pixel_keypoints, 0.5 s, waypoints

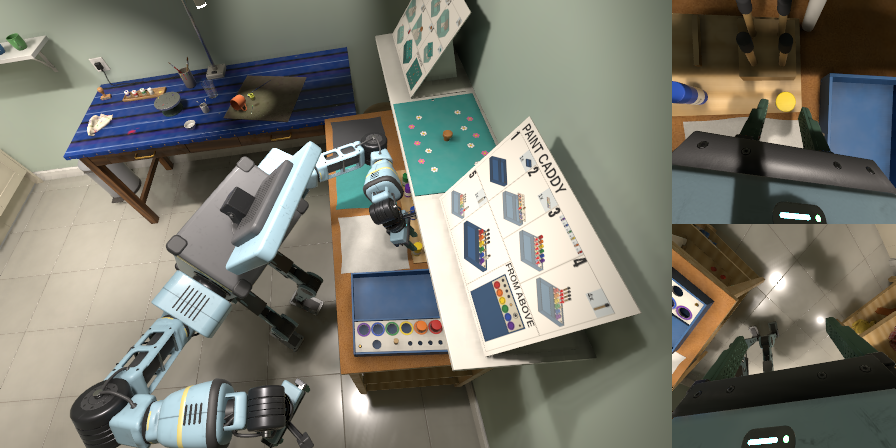R -105 455 792, 12 53 84, -49 77 -41, 110. L 271 60 1153, 59 48 65, -16 86 -49, 43. Base. Camera 1127, -12 -53 -84

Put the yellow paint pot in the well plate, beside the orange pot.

R442776500 L565506516579542516580518516 B500500500
